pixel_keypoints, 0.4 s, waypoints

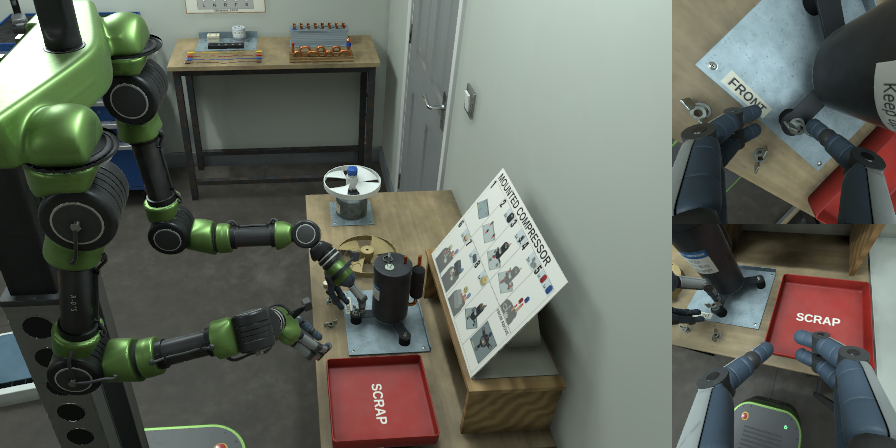R -37 266 1397, 66 44 61, 34 55 -76, 23, tips 0 -20 145, 12 19 147, -12 19 147. L 43 218 1659, 30 80 52, 70 18 -69, 50, tips 0 34 146, 12 -33 147, -12 -33 147. Base. Camera 2017, 1 -81 -59

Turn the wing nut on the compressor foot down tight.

R445647499480665499486684499t500500500i500500500m500499500 L491571496515628495495617498t500503500i500500500m500500500 B500500500
